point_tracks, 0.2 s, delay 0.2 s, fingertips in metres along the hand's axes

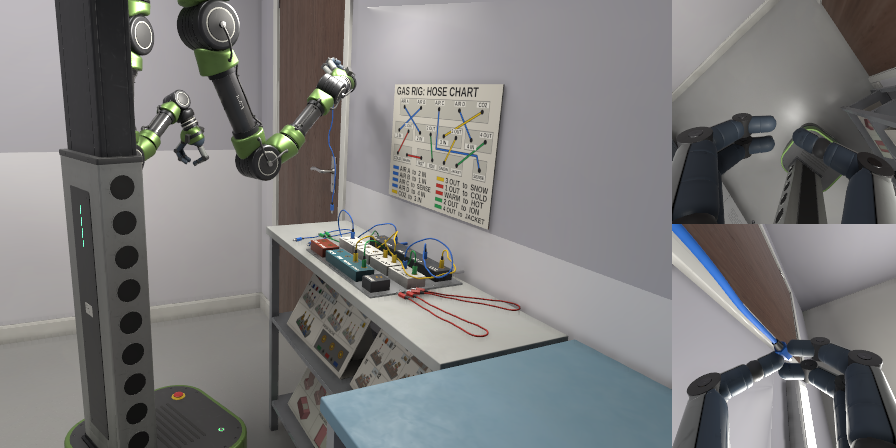R 2 -555 1808, -19 -69 70, -84 -26 -48, 0, tips 0 -9 130, 12 12 132, -12 1 127. L -548 -226 1970, -20 83 52, 93 32 -16, 16, tips 0 17 130, 12 -16 131, -12 -16 130. Base. Camera 1334, 3 -97 -24
0: (342.4, 80.3, 1.724)
1: (337.9, 64.1, 1.813)
2: (333.1, 61.8, 1.803)
3 thumb: (0.000, -0.009, 0.130)
4 index: (0.012, 0.012, 0.132)
5 middle: (-0.012, 0.001, 0.127)
10: (191.7, 133.9, 1.907)
11: (194.2, 164.5, 1.967)
12: (185.7, 161.6, 1.972)
13 thumb: (0.000, 0.017, 0.130)
14 index: (0.012, -0.016, 0.131)
15 middle: (-0.012, -0.016, 0.130)
base: (0.000, 0.000, 0.000)

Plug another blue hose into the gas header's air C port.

0: (342.3, 80.3, 1.724)
1: (337.9, 64.1, 1.813)
2: (333.0, 61.7, 1.803)
3 thumb: (0.000, -0.003, 0.127)
4 index: (0.012, -0.004, 0.119)
5 middle: (-0.012, 0.000, 0.126)
10: (191.8, 133.9, 1.907)
11: (194.3, 164.5, 1.967)
12: (185.8, 161.6, 1.973)
13 thumb: (0.000, 0.018, 0.130)
15 middle: (-0.012, -0.015, 0.131)
